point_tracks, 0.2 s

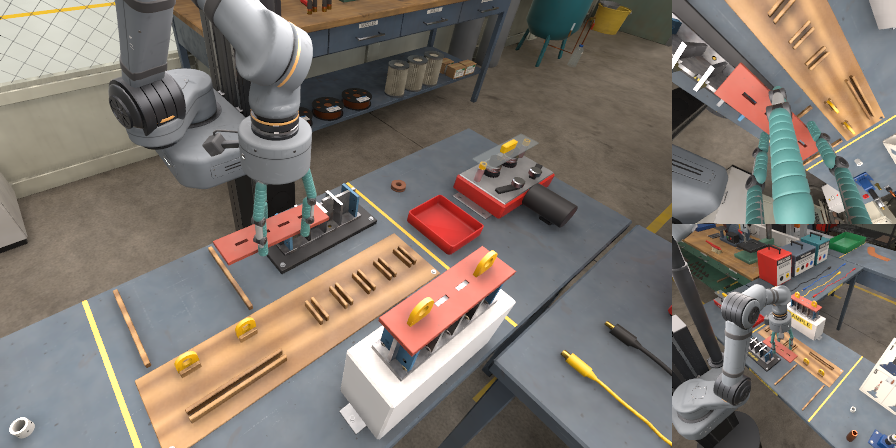R -101 11 653, -9 71 69, 61 59 -53, 79. Base. Camera 595, 6 -70 -71
0: (275.2, 173.2, 0.570)
1: (262.0, 212.7, 0.679)
2: (292.1, 247.4, 0.627)
base: (0.000, 0.000, 0.000)

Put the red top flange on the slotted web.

0: (303.8, 161.2, 0.594)
1: (289.3, 203.2, 0.700)
2: (316.3, 231.0, 0.655)
